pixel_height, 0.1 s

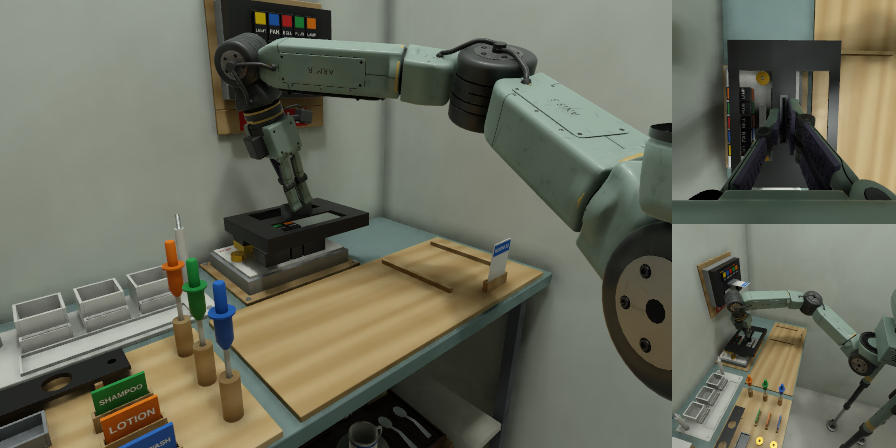R -75 194 720, 27 94 20, 64 -2 -77, 9. Base. Camera 343, 0 32 95, 100 1 0

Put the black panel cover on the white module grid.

R278199139502500501491
